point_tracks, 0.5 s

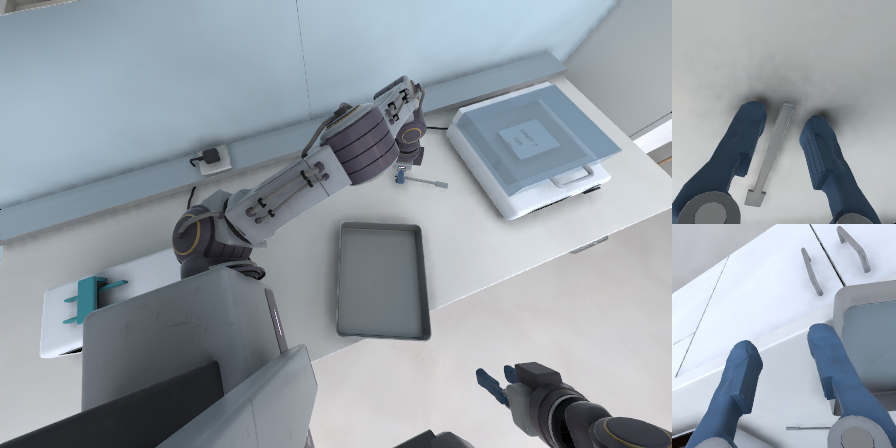R 260 245 361, -2 20 98, -100 9 -4, 31. L 186 -144 650, 16 39 90, 24 -90 35, 23. Base. Camera 569, 0 -36 -93
0: (579.5, 428.5, 0.244)
1: (514.2, 375.4, 0.362)
2: (483.3, 379.0, 0.361)
10: (405.1, 142.5, 0.542)
11: (401.2, 166.4, 0.658)
12: (399.1, 178.8, 0.643)
base: (0.000, 0.000, 0.000)

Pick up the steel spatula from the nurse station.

0: (579.4, 428.8, 0.244)
1: (514.1, 375.5, 0.362)
2: (483.2, 379.2, 0.361)
10: (404.8, 143.7, 0.544)
11: (400.4, 170.5, 0.656)
12: (399.4, 176.2, 0.649)
